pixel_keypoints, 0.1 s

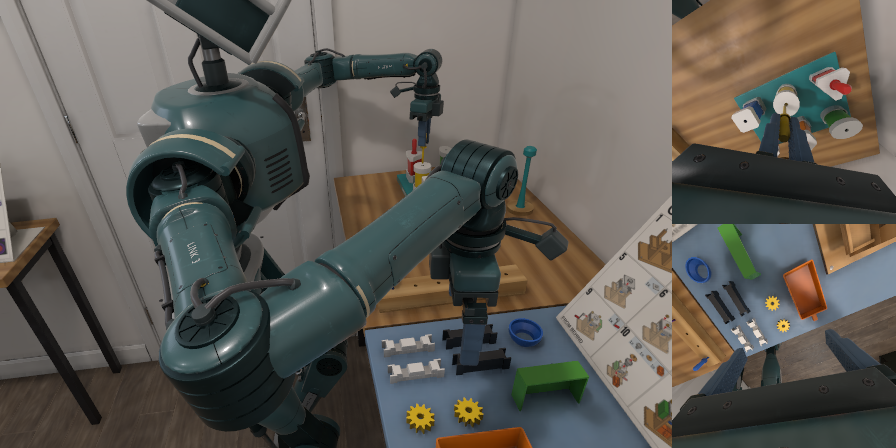R 165 123 563, 8 84 53, -11 54 -84, 110. L 247 -236 1221, 5 86 51, 52 -46 72, 13. Base. Camera 660, -7 -84 -53

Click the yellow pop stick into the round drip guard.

R633527500 L589312501587373498585377506
